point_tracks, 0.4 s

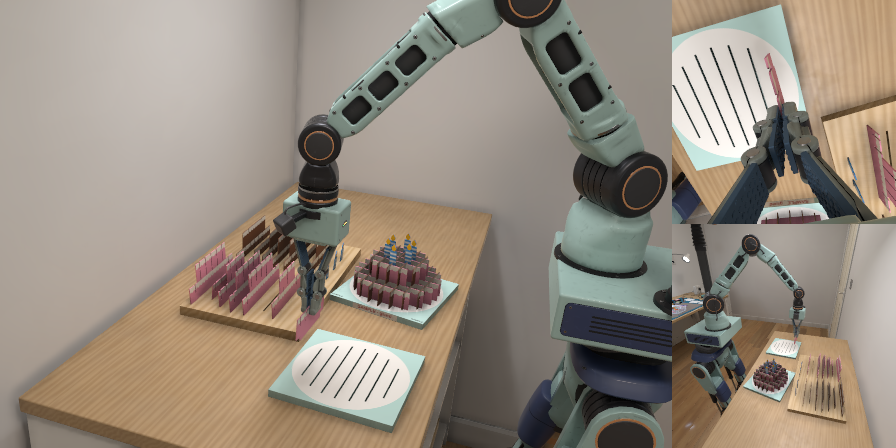R -41 130 1108, -7 92 39, -93 -20 30, 1. Base. Camera 669, 6 -92 -37
0: (314.4, 235.2, 1.062)
1: (316.2, 301.9, 1.105)
2: (304.5, 298.9, 1.111)
base: (0.000, 0.000, 0.000)

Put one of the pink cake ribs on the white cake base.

0: (314.9, 257.7, 1.071)
1: (316.1, 323.4, 1.112)
2: (305.3, 320.5, 1.119)
